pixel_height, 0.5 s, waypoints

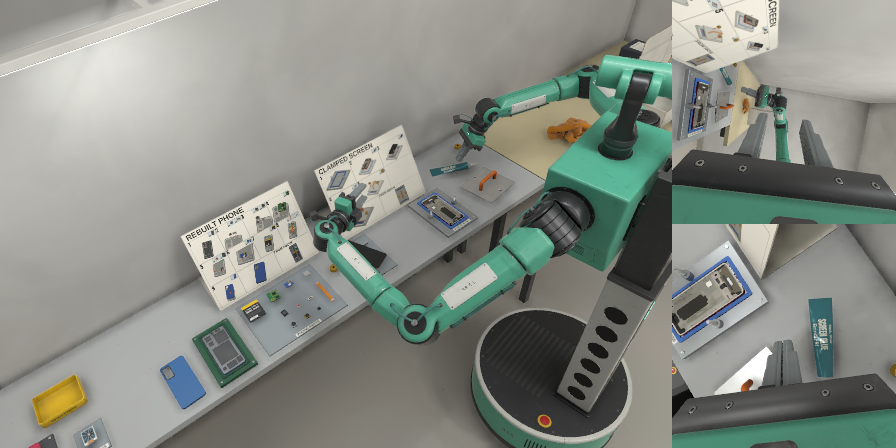R 354 1241 1538, -42 90 -9, -21 0 98, 0. L -18 1067 1185, 54 0 84, 0 -100 0, 41. Base. Camera 1357, -7 71 70, 100 9 0

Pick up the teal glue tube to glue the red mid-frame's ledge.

R460154085500510499559 L361192289 B500500500
